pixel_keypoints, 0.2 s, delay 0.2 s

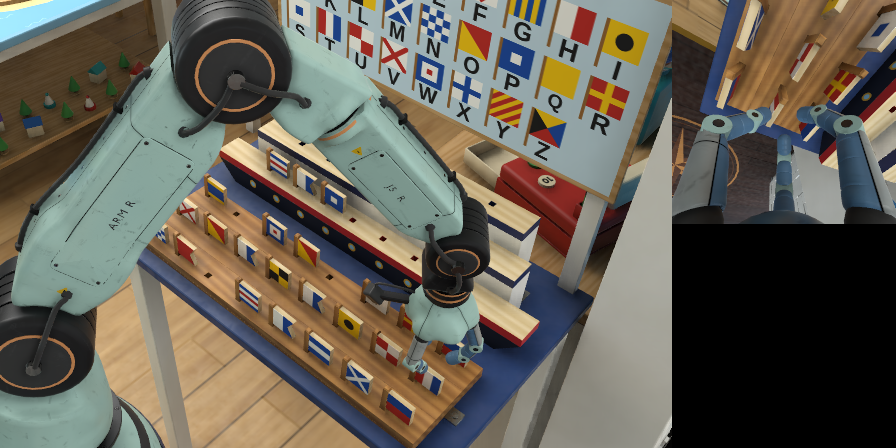R 135 179 1092, -1 65 76, 67 -56 49, 34, tips 0 -25 146, 22 13 146, -22 13 146. Base. Camera 1733, 2 -72 -69

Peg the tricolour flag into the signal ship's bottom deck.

R607627502584720501609679503t500500500i500500500m500500500
